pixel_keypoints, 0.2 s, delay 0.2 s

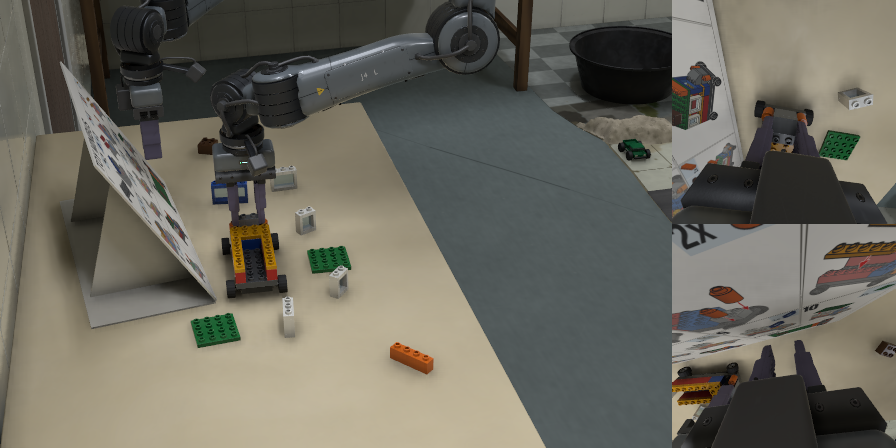R -312 -131 1826, 3 87 50, -23 -48 85, 29. L -143 -15 1752, 2 87 50, 99 -10 12, 30. Base. Camera 925, -3 -87 -50

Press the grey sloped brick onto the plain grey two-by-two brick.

R308286500 L407388501431484501393489500 B500500500
